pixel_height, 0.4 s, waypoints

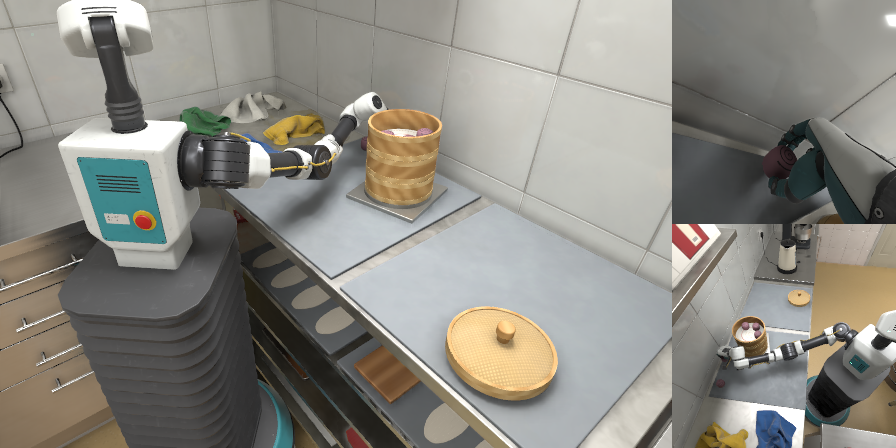R 238 683 1430, 21 97 8, 91 -22 34, 42, tips 15 18 124, 24 75 126, 6 75 125, -10 40 61, -21 39 55. Base. Camera 759, 1 58 82, 100 -1 0

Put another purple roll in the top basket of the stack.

R405116182501519499484t500507499i500496499m500497499r500501498l500501498 B500500500
